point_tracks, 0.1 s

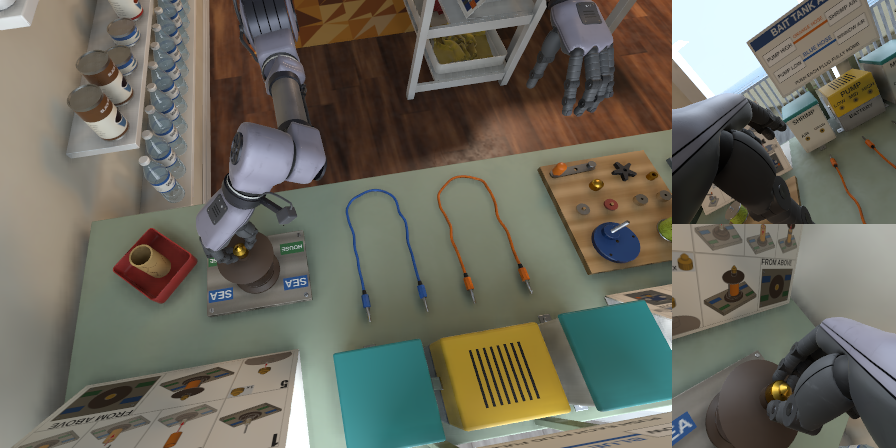R -176 47 638, 5 42 91, -85 50 -18, 18, tips 14 30 124, 22 63 126, 5 62 124, -12 42 56, -28 40 51. L 377 -227 611, 2 74 67, -18 -66 73, 96, tips 15 12 123, 26 -105 124, 5 -106 125, -16 -106 122, -40 -102 103. Base. Camera 740, -4 -42 -91
0: (214.8, 220.9, 0.529)
1: (247.9, 243.4, 0.642)
2: (229.4, 253.9, 0.635)
3: (0.014, 0.030, 0.124)
4: (0.022, 0.063, 0.126)
5: (0.005, 0.062, 0.124)
6: (-0.012, 0.042, 0.056)
7: (-0.028, 0.040, 0.051)
10: (582.0, 14.4, 0.530)
11: (531.2, 81.0, 0.653)
12: (573.4, 106.5, 0.568)
13: (0.015, 0.012, 0.123)
14: (0.026, -0.105, 0.124)
15: (0.005, -0.106, 0.125)
16: (-0.016, -0.106, 0.122)
17: (-0.040, -0.102, 0.103)
base: (0.000, 0.000, 0.000)

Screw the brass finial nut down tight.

0: (215.2, 221.7, 0.529)
1: (244.5, 248.9, 0.637)
2: (232.2, 249.8, 0.638)
3: (0.017, 0.045, 0.120)
4: (0.021, 0.055, 0.124)
5: (0.005, 0.057, 0.122)
7: (-0.027, 0.040, 0.051)
10: (582.0, 14.5, 0.530)
11: (531.2, 81.1, 0.653)
12: (573.4, 106.6, 0.568)
